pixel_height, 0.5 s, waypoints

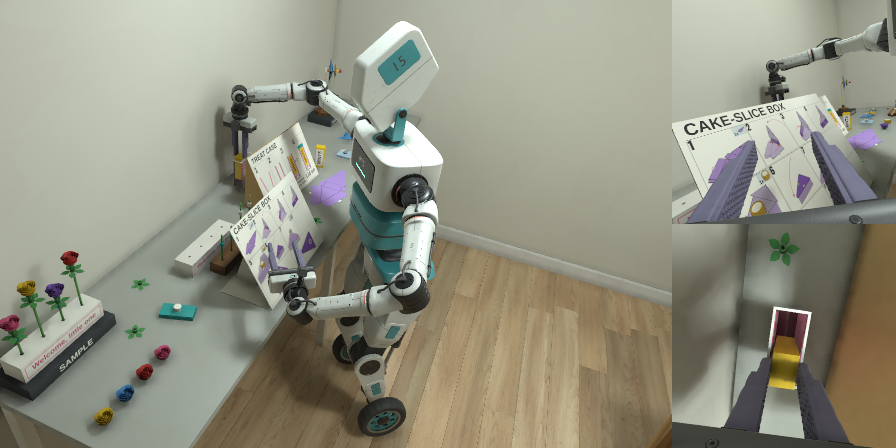R -303 1016 1912, 0 100 1, 92 0 -39, 30. L -70 952 1221, -27 -7 96, 96 0 27, 64. Base. Camera 1175, 6 57 82, 100 -10 0

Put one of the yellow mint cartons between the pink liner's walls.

R239155149499499500507 L282246223 B499500500
